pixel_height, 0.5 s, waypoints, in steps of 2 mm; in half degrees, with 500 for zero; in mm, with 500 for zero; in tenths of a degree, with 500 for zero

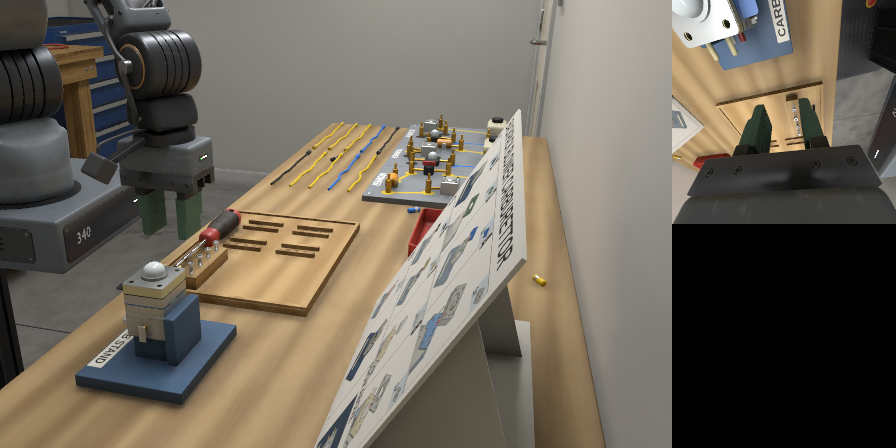R -194 282 727, 0 100 0, -95 0 30, 36. Base. Camera 1221, 0 36 93, 100 -1 0

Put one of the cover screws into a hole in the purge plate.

R179239449499574500500 B500500500
